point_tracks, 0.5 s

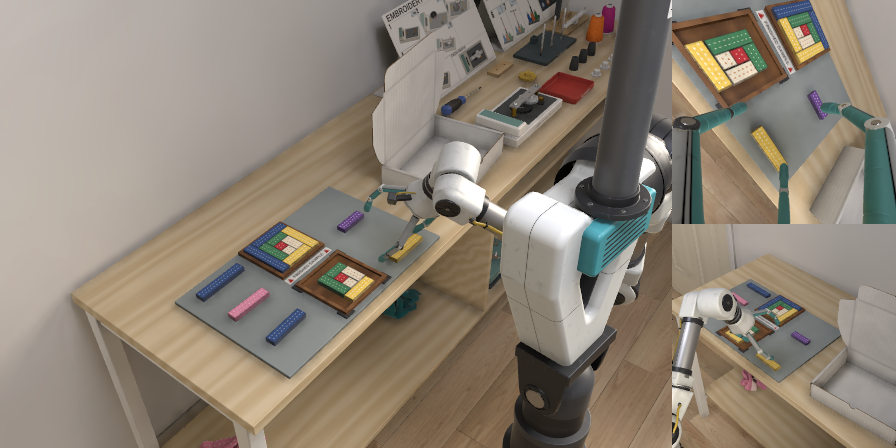R 117 17 1592, -39 43 82, 23 -81 54, 126, tips 0 -69 200, 59 35 200, -60 35 200. Base. Camera 1094, -6 -78 -63
0: (413.5, 206.6, 1.494)
1: (381.2, 258.3, 1.553)
2: (394.0, 204.6, 1.631)
3: (0.000, -0.069, 0.200)
4: (0.059, 0.035, 0.200)
5: (-0.060, 0.035, 0.200)
base: (0.000, 0.000, 0.000)

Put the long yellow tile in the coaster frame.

0: (421.8, 203.5, 1.526)
1: (390.4, 254.8, 1.585)
2: (402.6, 202.4, 1.664)
3: (0.000, -0.070, 0.200)
4: (0.059, 0.035, 0.199)
